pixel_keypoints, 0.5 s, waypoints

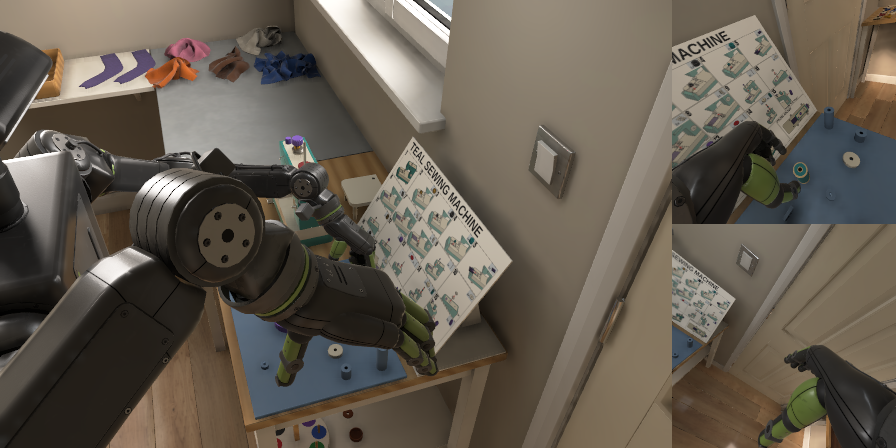R 12 120 509, 1 76 64, 96 -20 22, 96, tips 15 -12 123, 21 106 124, 4 106 125, -13 107 122, -28 104 102. L 33 118 1161, -7 93 36, -98 -14 17, 27, tips 15 -18 124, 15 -76 125, 6 -44 74, -10 -41 66, -21 -39 60. Base. Camera 930, -1 -77 -64

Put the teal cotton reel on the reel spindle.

R513553500 L519535516504611515523616516t500500500i500500500m500500500r500500500l500500500 B500500500
